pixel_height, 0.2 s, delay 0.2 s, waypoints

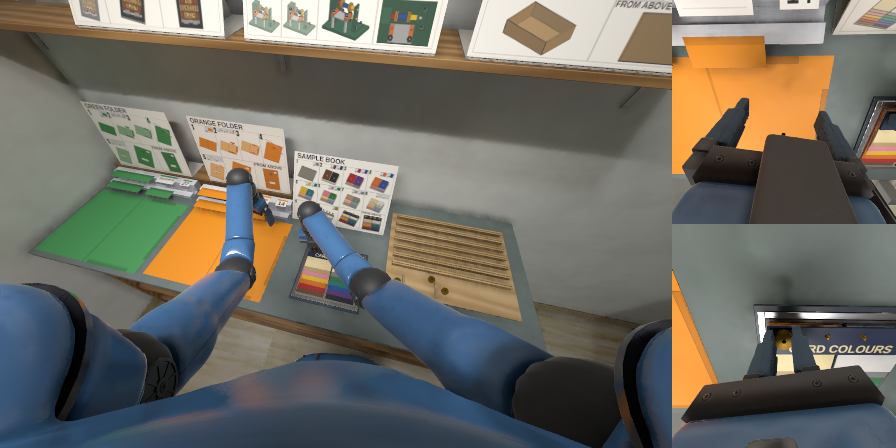R -85 785 449, 0 100 0, 100 0 -3, 24. L -305 721 549, 1 100 8, 91 2 -41, 94. Base. Camera 833, 0 81 58, 100 0 0

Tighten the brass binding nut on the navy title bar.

R314246048500582500489 L260217112500499500500 B500500500
